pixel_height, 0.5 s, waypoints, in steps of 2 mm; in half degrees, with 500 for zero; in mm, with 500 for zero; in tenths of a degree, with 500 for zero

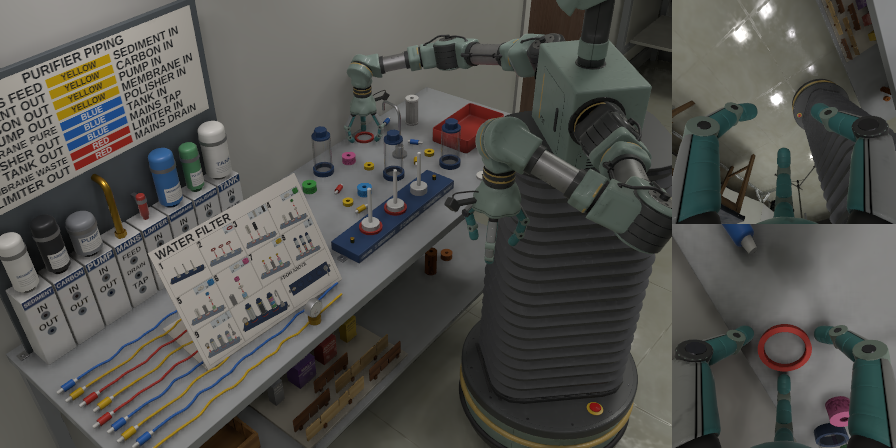R 20 1203 2068, 0 100 0, 1 0 -100, 77, tips 0 -47 146, 40 23 146, -40 23 146. L 254 895 1089, -1 100 0, -69 -1 73, 69, tips 0 43 147, 37 -21 147, -37 -21 147. Base. Camera 2017, -4 60 80, 100 6 0

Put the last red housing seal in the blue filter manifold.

R363134406500500500468t500515499i486492499m514492499 L491242561500500500501t500500500i500500500m500500500 B500500500
